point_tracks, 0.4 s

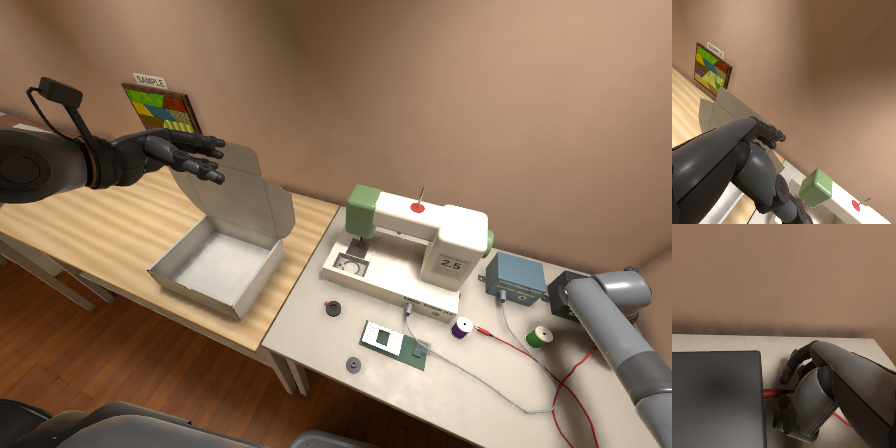R 673 285 684, 7 42 91, 55 74 -38, 5, tips 17 31 108, 25 62 109, 6 44 75, -13 41 66. L -199 -103 437, 85 16 50, 33 58 -75, 96, tips 17 13 122, 29 -106 123, 6 -107 125, -18 -107 121. Base. Camera 722, 0 -69 -73
0: (640.2, 331.2, 0.575)
1: (590.6, 328.9, 0.688)
2: (599.6, 337.6, 0.679)
3: (0.017, 0.031, 0.108)
4: (0.025, 0.062, 0.109)
5: (0.006, 0.044, 0.075)
6: (-0.013, 0.041, 0.066)
10: (124.0, 137.0, 0.377)
11: (214.5, 176.0, 0.394)
12: (215.0, 147.7, 0.480)
13: (0.017, 0.013, 0.122)
14: (0.029, -0.106, 0.123)
15: (0.006, -0.107, 0.125)
16: (-0.018, -0.107, 0.121)
base: (0.000, 0.000, 0.000)

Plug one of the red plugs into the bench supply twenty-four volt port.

0: (640.0, 330.7, 0.575)
1: (591.2, 329.3, 0.688)
2: (598.5, 336.3, 0.680)
3: (0.018, 0.036, 0.108)
4: (0.024, 0.056, 0.109)
6: (-0.013, 0.041, 0.067)
10: (123.3, 137.3, 0.376)
11: (213.8, 176.2, 0.393)
12: (214.5, 148.1, 0.480)
